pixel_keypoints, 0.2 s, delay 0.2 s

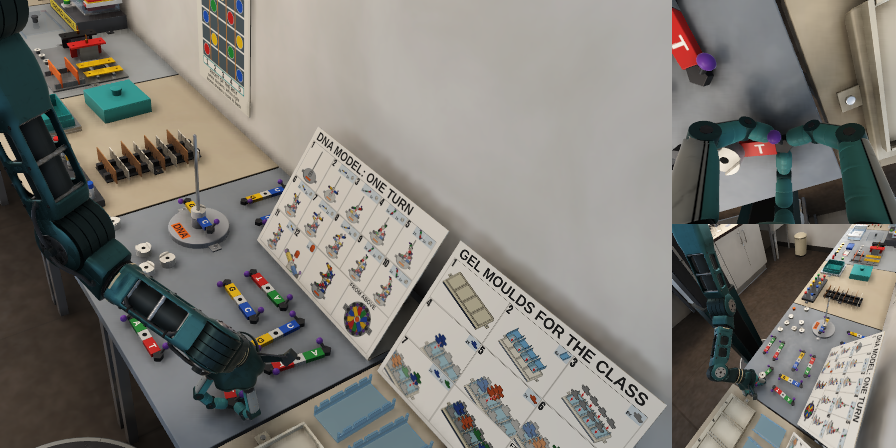R -178 321 1211, -9 78 62, -34 56 -76, 19, tips 0 -21 136, 11 6 136, -17 10 136. Base. Camera 1016, 8 -79 -61

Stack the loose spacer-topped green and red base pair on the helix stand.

R399700495402759491396775500t500505497i496497496m507496496 B500500500
